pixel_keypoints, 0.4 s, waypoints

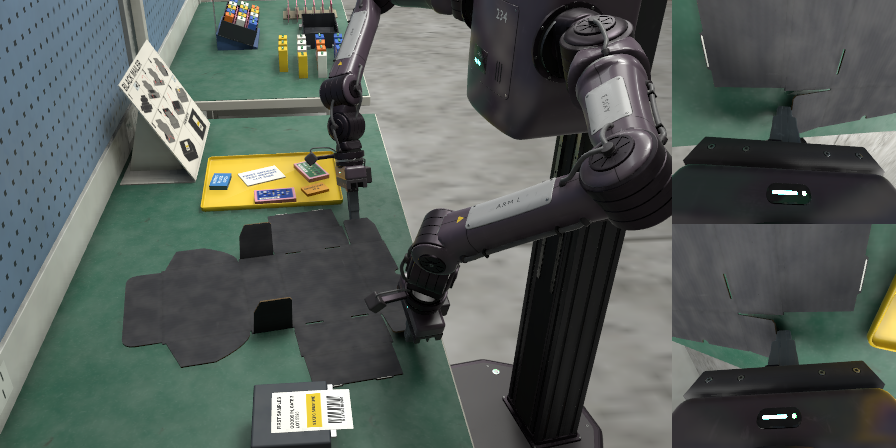R 42 -14 1548, 9 98 17, -20 -15 97, 0. L 134 195 1201, -7 61 79, -21 -78 59, 0. Base. Camera 806, -1 -86 -52

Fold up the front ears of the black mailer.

R517398473522480473520479474 L581570505568618505571633505 B500500500
